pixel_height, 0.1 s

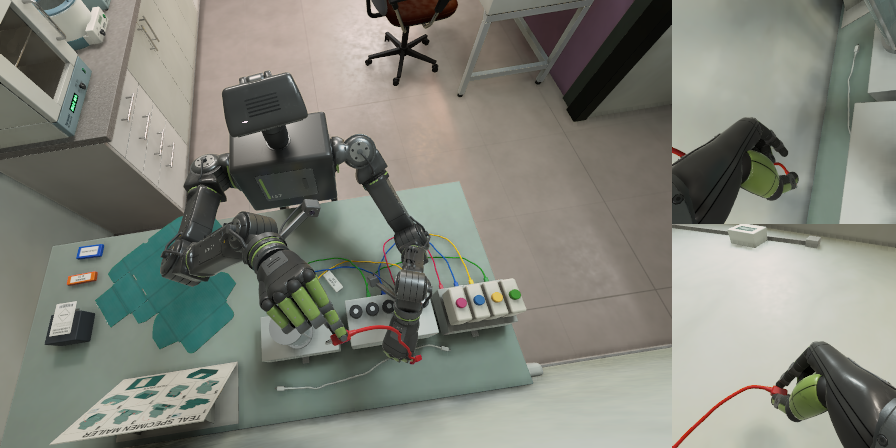R -28 419 44, 60 26 -76, 15 -97 -21, 3, tips 14 30 125, 17 52 126, 7 45 62, -10 43 56, -22 42 51. L 108 892 52, 30 94 -18, 53 -1 85, 14, tips 15 -26 125, 15 -68 126, 6 -43 74, -10 -40 66, -21 -39 60. Base. Camera 1175, -7 91 42, 100 7 0

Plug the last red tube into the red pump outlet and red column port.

R334303756500500500497t505529489i505471485m500499501r500500500l500500500 L401346283500500500499t500500500i500500500m500500500r500500499l500500500 B500500500
